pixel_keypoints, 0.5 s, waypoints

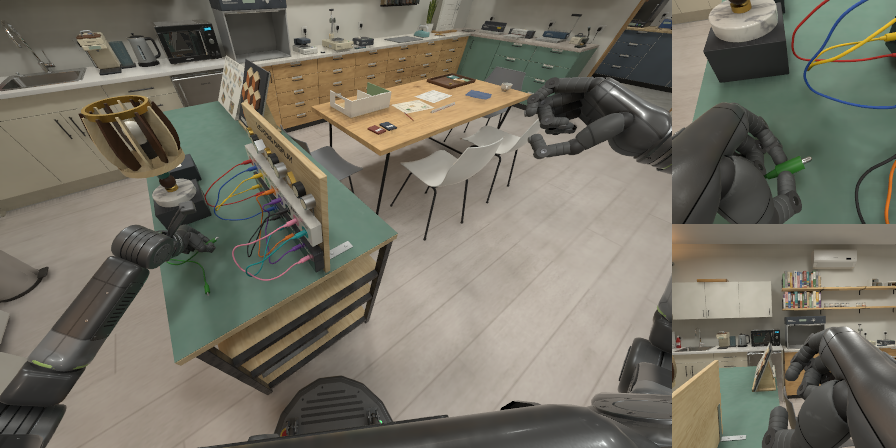R 289 -148 346, -82 10 56, -7 -99 8, 16, tips 17 25 107, 17 68 108, 7 43 74, -10 40 66, -21 39 60. L -364 62 655, 38 39 84, 72 45 -53, 1, tips 18 -35 106, 19 -57 108, 7 -45 62, -10 -43 55, -22 -42 50. Base. Head -6 47. Camera 605, 0 -68 -73

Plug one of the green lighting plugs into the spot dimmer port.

R809307498i500501500m500500500r500500500l499500499 L342499525382525524380521517t501489495i502511494m500500500r500500500l500500500 B500500500
